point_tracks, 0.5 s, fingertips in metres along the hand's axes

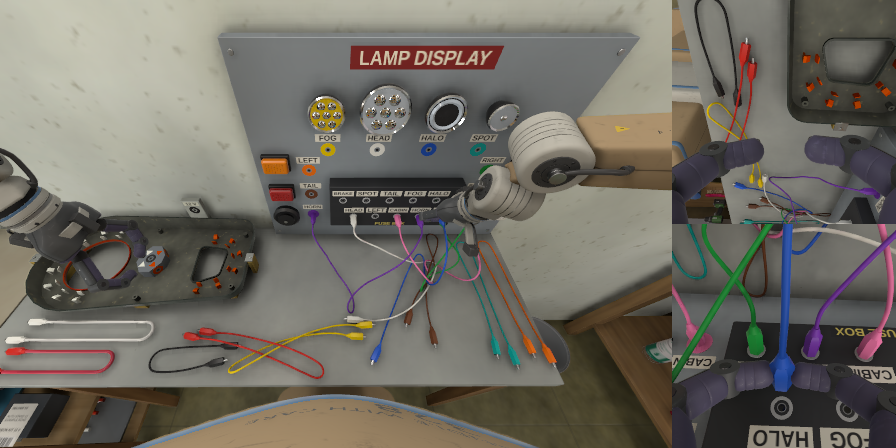R 241 -11 593, 0 14 99, -100 0 0, 9, tips 0 -14 129, 0 12 130. L -350 75 454, 29 58 76, -12 -77 63, 26, tips 0 22 130, 0 -21 130. Base. Head 0 50. Camera 1468, 0 -64 -77
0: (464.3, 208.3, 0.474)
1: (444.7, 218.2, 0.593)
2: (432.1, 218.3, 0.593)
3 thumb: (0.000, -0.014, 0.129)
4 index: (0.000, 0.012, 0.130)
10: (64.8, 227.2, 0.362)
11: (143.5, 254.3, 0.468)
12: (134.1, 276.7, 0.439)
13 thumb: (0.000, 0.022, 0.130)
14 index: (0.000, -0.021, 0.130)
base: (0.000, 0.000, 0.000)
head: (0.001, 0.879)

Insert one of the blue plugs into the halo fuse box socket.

0: (461.9, 199.8, 0.479)
1: (441.4, 211.0, 0.598)
2: (432.9, 210.9, 0.598)
3 thumb: (0.000, -0.007, 0.125)
4 index: (0.000, -0.001, 0.123)
10: (65.0, 227.1, 0.363)
11: (143.6, 254.3, 0.468)
12: (134.2, 276.7, 0.439)
